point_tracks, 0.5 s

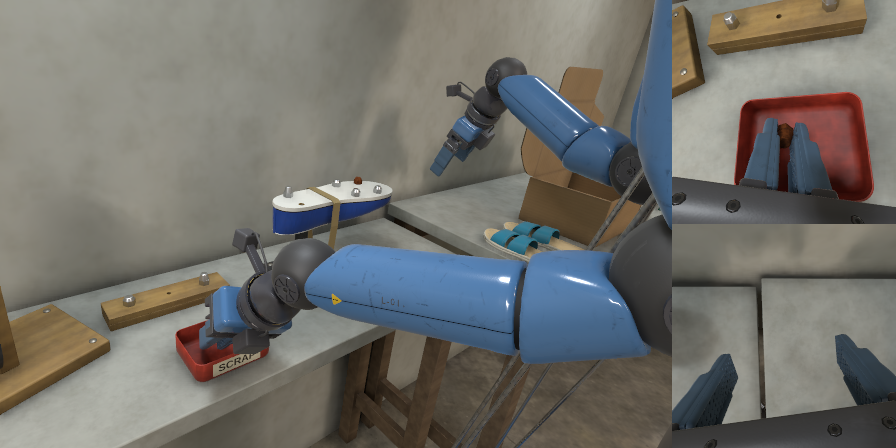R 262 -145 991, -29 61 74, 69 -40 60, 94. L -168 157 598, -62 47 63, 77 18 61, 15. Camera 431, 10 -91 -40
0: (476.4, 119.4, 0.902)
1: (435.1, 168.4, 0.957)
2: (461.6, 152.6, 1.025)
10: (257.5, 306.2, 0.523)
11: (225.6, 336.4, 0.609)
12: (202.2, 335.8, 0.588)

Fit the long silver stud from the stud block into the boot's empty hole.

0: (476.6, 119.4, 0.902)
1: (435.3, 168.4, 0.957)
2: (461.7, 152.7, 1.025)
10: (257.4, 306.2, 0.523)
11: (229.4, 336.3, 0.613)
12: (197.8, 335.6, 0.584)
